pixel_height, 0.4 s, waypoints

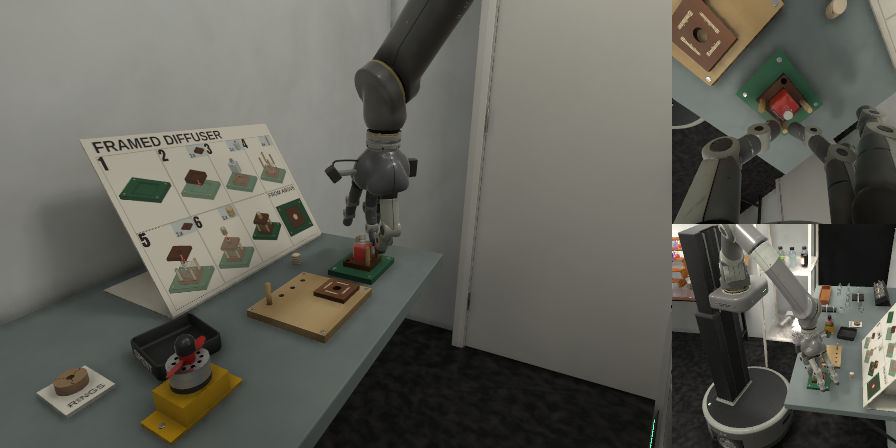R 74 246 656, -3 99 12, -25 -13 96, 9, tips 0 -17 175, 30 102 174, 0 16 178, -30 95 176. Camera 306, -1 31 95, 100 2 0

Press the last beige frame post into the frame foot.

R372221096500500500508t500495501i500518487m500504500r500527482
